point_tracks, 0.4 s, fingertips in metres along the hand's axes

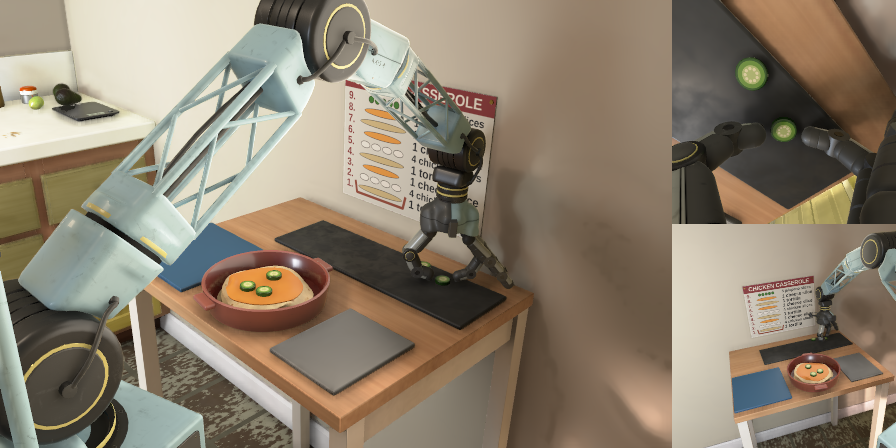R 218 110 1298, -2 91 40, 100 4 -4, 38, tips 0 -32 158, 30 122 159, 0 29 160, -30 124 157. Base. Camera 1496, 2 -92 -40
0: (447.7, 223.0, 1.250)
1: (427.8, 276.2, 1.299)
2: (456.3, 277.5, 1.297)
3 thumb: (0.000, -0.032, 0.158)
4 index: (0.030, 0.122, 0.159)
5 middle: (0.000, 0.029, 0.160)
6 ring: (-0.030, 0.124, 0.157)
base: (0.000, 0.000, 0.000)

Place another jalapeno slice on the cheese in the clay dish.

0: (447.2, 226.0, 1.253)
1: (427.4, 279.0, 1.302)
2: (455.8, 280.3, 1.300)
4 index: (0.030, 0.126, 0.156)
5 middle: (0.000, 0.030, 0.160)
